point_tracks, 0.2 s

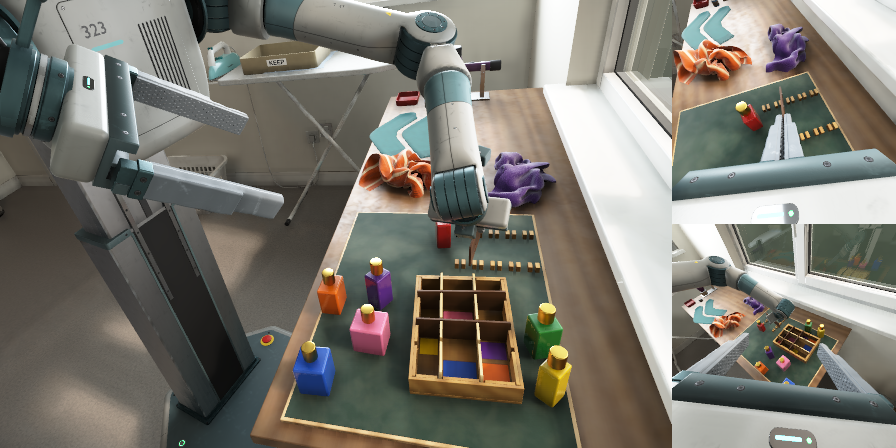R -89 -67 433, 75 16 64, 37 70 -61, 128. L 286 4 855, 41 18 89, 89 14 -43, 3. Camera 636, -15 -81 -56
0: (121.7, 120.6, 0.357)
1: (232.1, 118.3, 0.479)
2: (267.0, 206.7, 0.388)
10: (469.5, 212.5, 0.747)
11: (482.7, 225.6, 0.850)
12: (470.9, 224.0, 0.860)

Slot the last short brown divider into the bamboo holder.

0: (121.6, 120.9, 0.357)
1: (232.1, 118.5, 0.479)
2: (267.0, 207.0, 0.388)
10: (455.9, 218.8, 0.718)
11: (480.1, 234.1, 0.810)
12: (470.1, 231.2, 0.822)
